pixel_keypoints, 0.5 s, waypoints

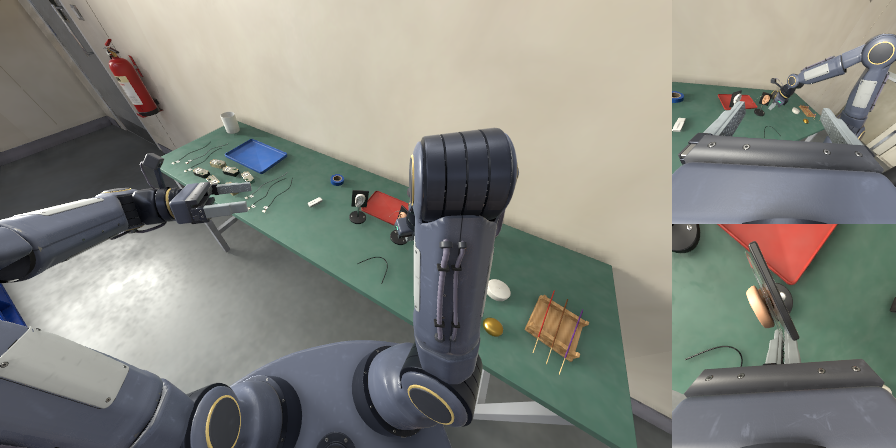R 247 44 750, 11 41 90, 98 -20 -3, 2. L -202 -61 489, 97 -14 21, 25 46 -85, 110. Camera 674, 0 -64 -77

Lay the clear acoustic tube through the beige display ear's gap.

R580496501565520501579516500 L347467500404475500410443500
